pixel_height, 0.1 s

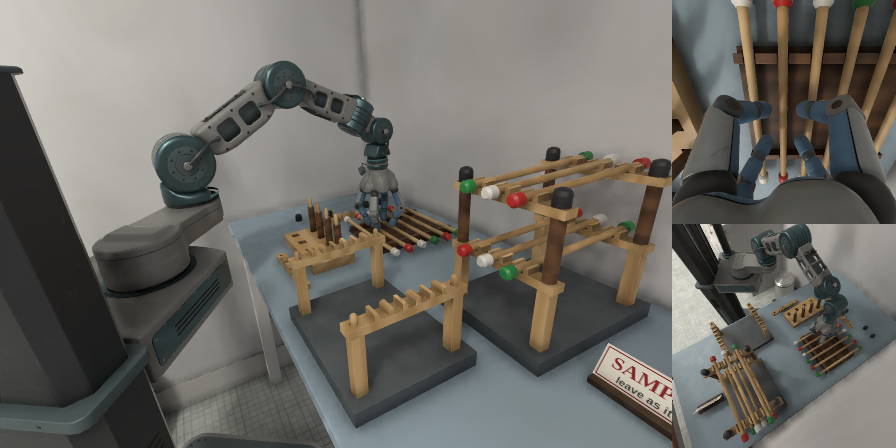R 97 376 942, 0 100 0, 93 0 -36, 51, tips 0 -35 158, 35 0 157, 0 35 157, -35 0 157. Base. Camera 431, -4 37 93, 100 10 0

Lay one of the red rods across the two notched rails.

R379222048500500500489t500506500i495500500m500495500r504500501 B500500500
